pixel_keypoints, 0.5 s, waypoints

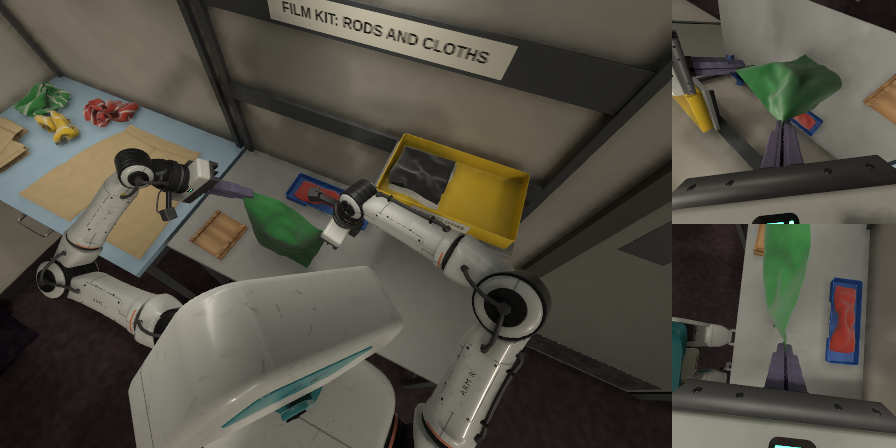R -19 36 822, -25 32 91, 48 -77 41, 2. L -233 -78 794, 61 11 78, -76 34 55, 2. Base. Camera 973, -1 -49 -87

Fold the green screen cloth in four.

R501474478492506482494500478 L367427529409447516412443522 B500500500
